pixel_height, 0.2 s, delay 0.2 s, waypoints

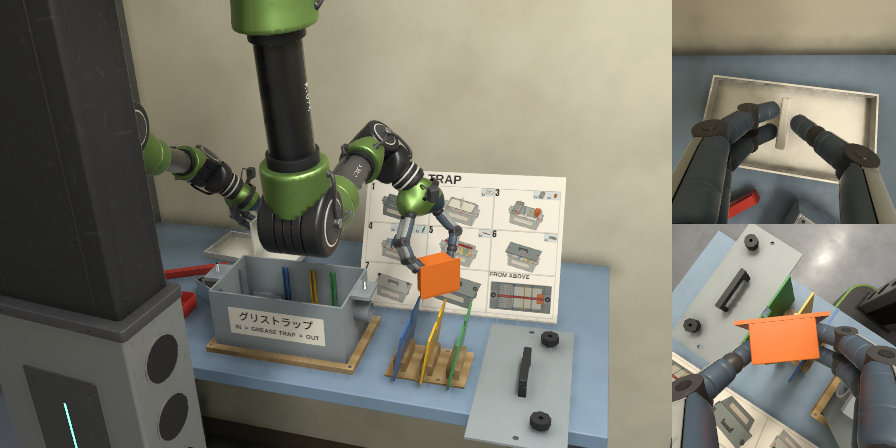R 141 620 1160, 15 87 -47, -94 -2 -35, 49, tips 0 -33 144, 12 33 146, -12 34 146. L -247 739 1636, 13 82 56, 92 10 -37, 10, tips 0 15 145, 12 -13 147, -12 -13 147. Base. Camera 831, -3 42 91, 100 6 0

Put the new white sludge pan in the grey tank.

R433259210500500500485t500534488i500471491m500470491 L254222090500501500490t500485494i500512496m500512496 B500500500
